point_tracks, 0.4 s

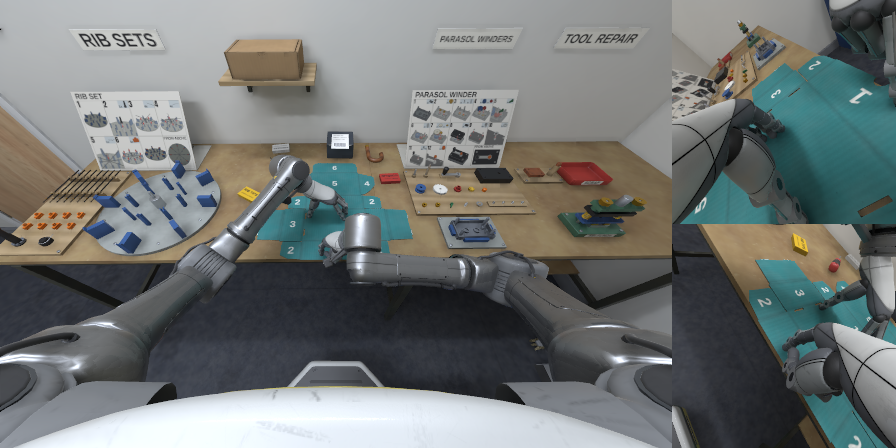R 0 124 671, 6 76 64, -50 -54 68, 0, tips 27 85 102, 31 118 131, 6 44 71, -10 41 63. L -34 -27 803, 3 61 79, -100 3 2, 104, tips 9 12 133, 25 -112 135, 7 -112 135, -11 -113 131. Base. Head 0 52. Camera 623, 0 -62 -78
0: (332.3, 235.2, 0.594)
1: (336.7, 266.5, 0.664)
2: (333.4, 262.1, 0.678)
3: (0.027, 0.085, 0.102)
4: (0.031, 0.118, 0.131)
5: (0.006, 0.044, 0.071)
6: (-0.010, 0.041, 0.063)
10: (323.1, 191.4, 0.708)
11: (308.4, 216.0, 0.805)
12: (342.9, 215.0, 0.802)
13: (0.009, 0.012, 0.133)
14: (0.025, -0.112, 0.135)
15: (0.007, -0.112, 0.135)
16: (-0.011, -0.113, 0.131)
base: (0.000, 0.000, 0.000)
head: (0.001, 0.900)

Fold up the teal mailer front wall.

0: (331.6, 238.2, 0.576)
1: (336.5, 270.5, 0.646)
2: (333.1, 265.9, 0.659)
4: (0.031, 0.119, 0.131)
5: (0.006, 0.043, 0.069)
10: (323.2, 193.6, 0.718)
11: (308.3, 218.0, 0.813)
12: (342.4, 217.2, 0.811)
13: (0.009, 0.009, 0.134)
15: (0.006, -0.115, 0.136)
